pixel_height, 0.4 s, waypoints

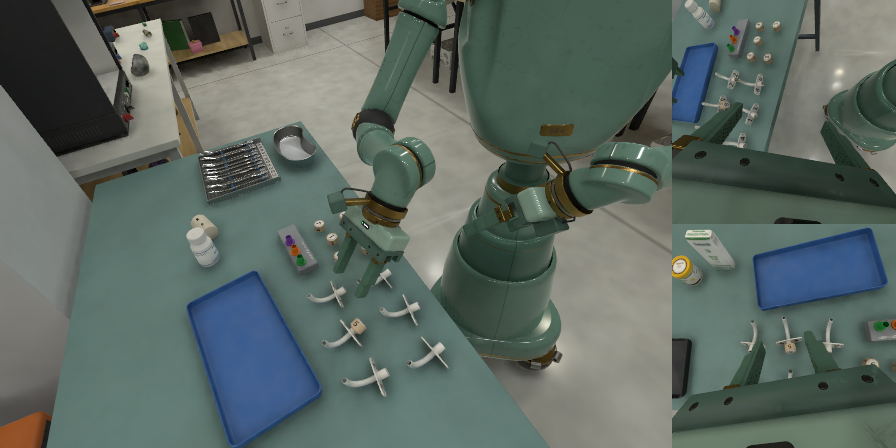R -39 492 386, -47 83 -30, -54 0 84, 55. L 221 480 466, -55 75 37, 82 41 40, 110. Camera 660, -9 68 73, 99 13 0

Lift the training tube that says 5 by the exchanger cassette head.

R357309072501500500500 L486255100500500500500
